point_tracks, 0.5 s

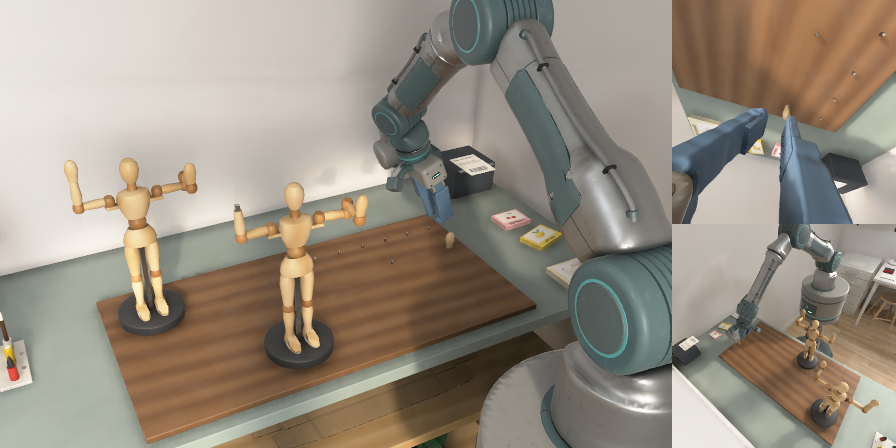R 198 -29 1458, 34 70 63, -46 -46 76, 22. Camera 844, 0 -86 -51
0: (417.9, 163.6, 1.383)
1: (440.2, 213.1, 1.443)
2: (428.4, 203.9, 1.474)

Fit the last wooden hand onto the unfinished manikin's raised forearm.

0: (426.6, 180.0, 1.440)
1: (449.1, 226.0, 1.501)
2: (437.6, 216.8, 1.532)
